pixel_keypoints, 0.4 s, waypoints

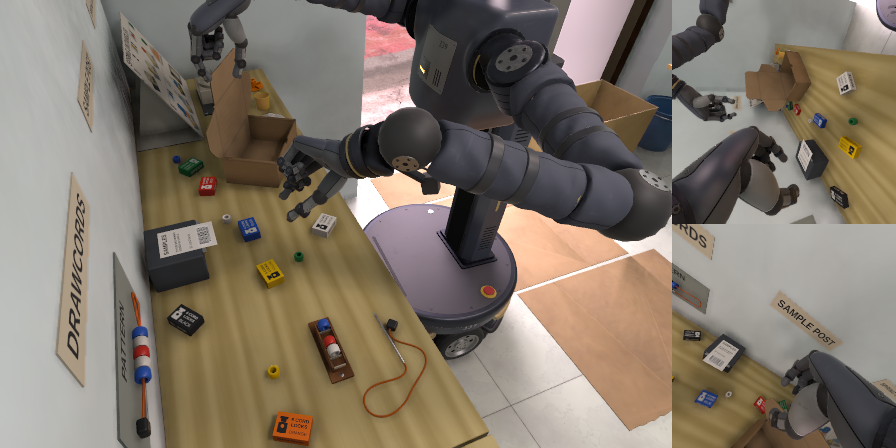R -199 -264 762, -1 73 68, -95 20 -23, 21, tips 15 22 124, 15 72 125, 6 44 75, -10 40 66, -21 39 59. L -68 -32 654, -68 66 32, 30 65 -70, 21, tips 15 -22 124, 15 -72 126, 7 -44 74, -10 -40 66, -22 -39 59. Base. Camera 628, 1 -73 -68

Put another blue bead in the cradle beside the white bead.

R373162500400271501373275500t500500500i500500500m500500500r500500499l500500500 L508381501458481498451453503t500500501i500500500m500500499r500500500l500500500 B508500477
